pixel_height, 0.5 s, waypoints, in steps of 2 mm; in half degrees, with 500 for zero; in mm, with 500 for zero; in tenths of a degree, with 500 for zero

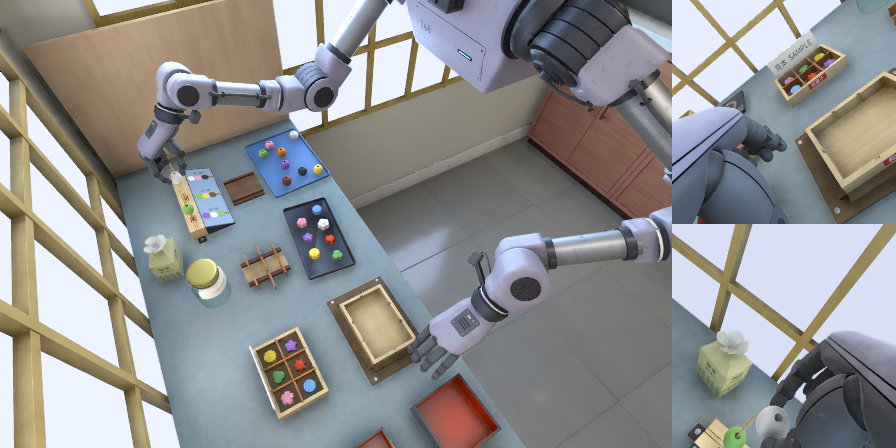R -412 665 639, 9 99 -10, -79 1 -62, 13, tips 14 25 124, 22 62 125, 5 44 63, -12 43 56, -28 40 51. L 193 747 257, 0 100 0, 89 0 47, 96, tips 15 12 123, 26 -105 124, 5 -106 125, -16 -106 122, -40 -102 103. Base. Camera 1654, -1 81 59, 100 2 0

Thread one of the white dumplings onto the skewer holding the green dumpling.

R169176493500501501487t503512498i499490497r500500500l500500500 L438338453500500500500t500500500
